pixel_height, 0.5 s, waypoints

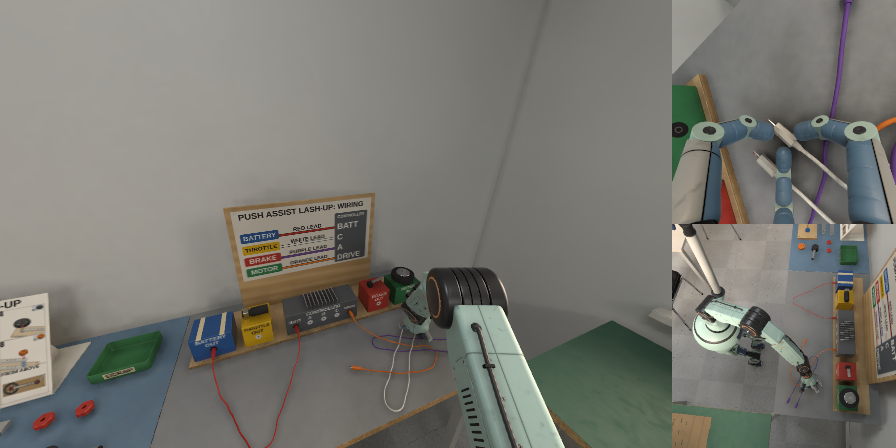R 324 730 658, 27 86 44, -46 52 -72, 25, tips 0 -20 132, 18 10 132, -18 10 132. Base. Head -19 23. Camera 739, 0 39 92, 100 0 0

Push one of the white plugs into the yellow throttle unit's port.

R416327008500500500491t500505500i496498500m504498500 B500500500 E500499
